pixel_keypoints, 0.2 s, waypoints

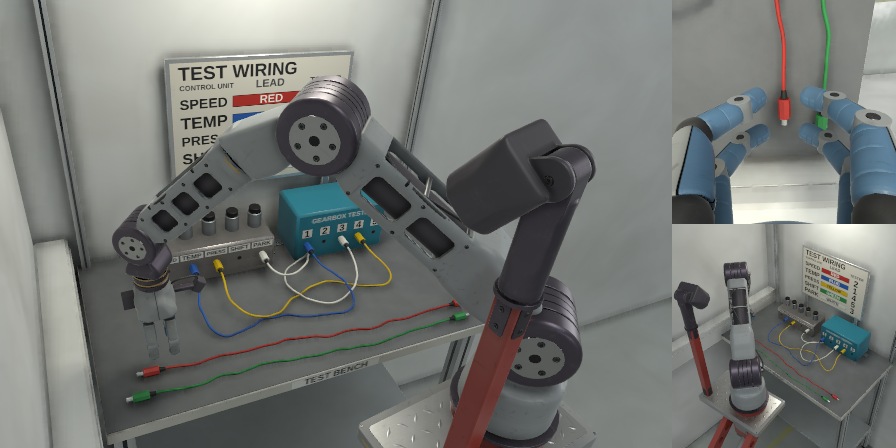R -327 220 1083, -6 81 58, 39 56 -73, 27, tips 19 -22 147, 18 22 147, -18 21 147, -18 -22 146. Base. Camera 905, 10 -82 -56

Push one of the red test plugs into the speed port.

R318602501324658503328687499t500500500i500501500m500500500r500501500 B500500500
